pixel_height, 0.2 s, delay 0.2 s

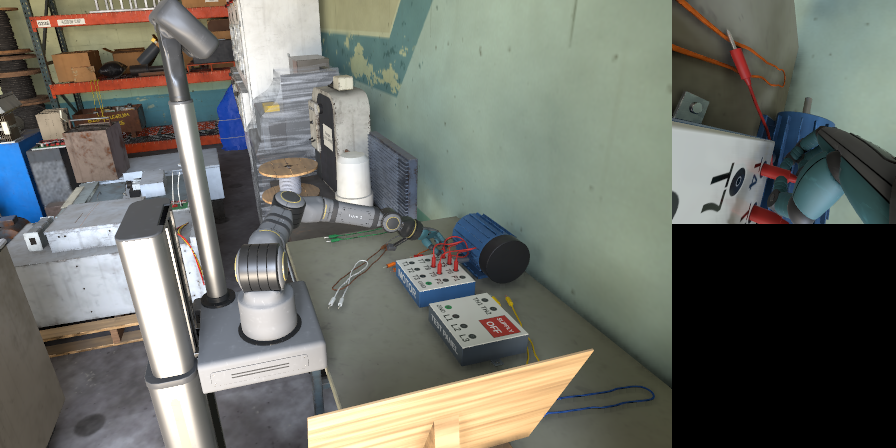R 300 691 1284, 63 66 -41, 59 -7 81, 1, tips 13 29 90, 15 48 92, 5 38 53. Base. Camera 764, -2 41 91, 100 6 0

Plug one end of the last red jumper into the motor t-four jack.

R445253068499500501499t505522487i505479484m500500500
